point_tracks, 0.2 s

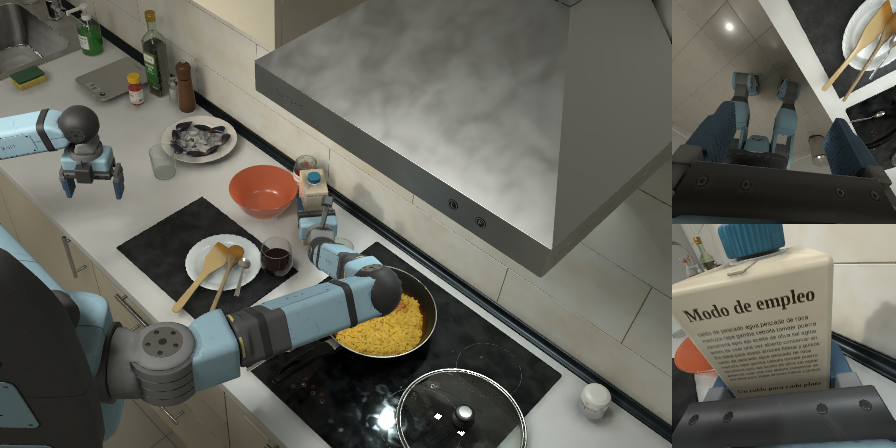R -60 -51 1919, -17 -70 69, 98 -8 16, 61. L -520 -76 1576, -5 71 70, 100 3 4, 94. Camera 2329, 5 -71 -70
0: (319.1, 236.2, 1.836)
1: (296.9, 204.7, 1.913)
2: (327.3, 202.4, 1.925)
10: (83.5, 144.5, 1.491)
11: (120.8, 188.9, 1.578)
12: (67.4, 187.1, 1.574)

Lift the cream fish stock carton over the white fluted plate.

0: (319.4, 235.4, 1.833)
1: (299.1, 203.8, 1.911)
2: (325.8, 201.8, 1.921)
10: (83.6, 144.5, 1.491)
11: (120.9, 188.9, 1.578)
12: (67.5, 187.1, 1.574)
